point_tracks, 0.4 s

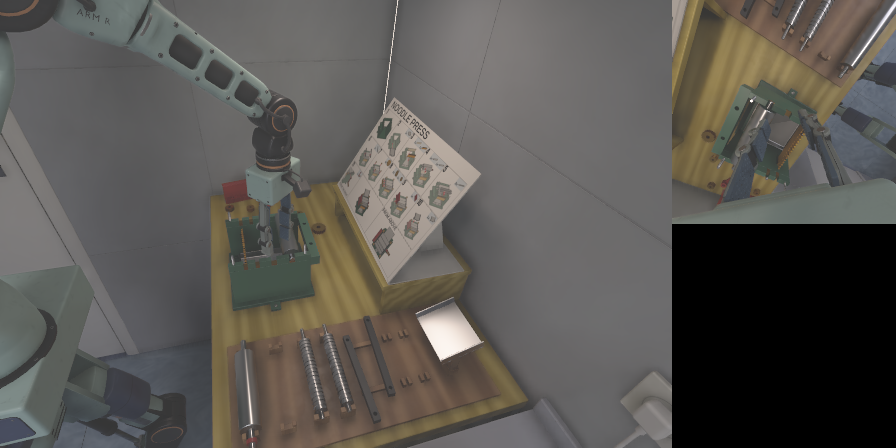R -129 31 777, -7 79 61, -48 51 -71, 51. Base. Camera 700, 4 -79 -62
0: (273.7, 190.8, 0.704)
1: (285.1, 228.8, 0.802)
2: (265.3, 246.5, 0.752)
base: (0.000, 0.000, 0.000)

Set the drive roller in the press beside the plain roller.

0: (267.4, 211.9, 0.650)
1: (267.8, 248.6, 0.750)
2: (267.9, 273.0, 0.694)
